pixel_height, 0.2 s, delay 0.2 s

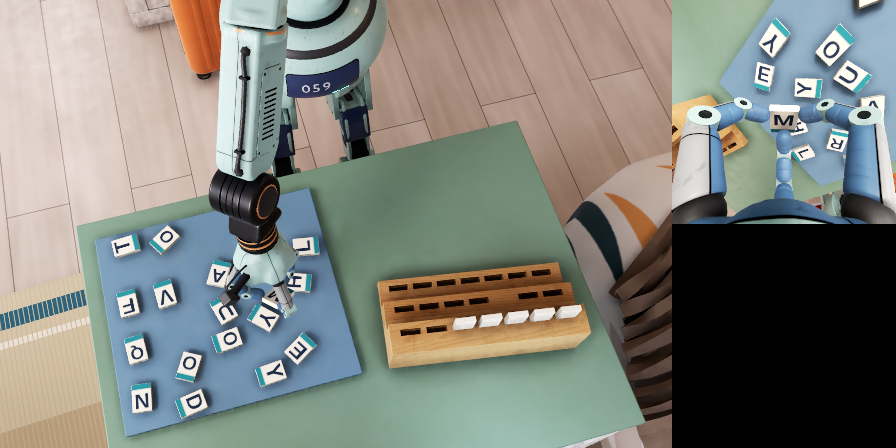R -98 1183 400, 11 96 -26, -49 28 82, 30, tips 0 -25 133, 21 14 133, -15 9 130. Base. Camera 1291, 0 91 41, 100 0 0

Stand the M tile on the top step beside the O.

R346304130474479510485t500505498i495493497m500500500 B500500500
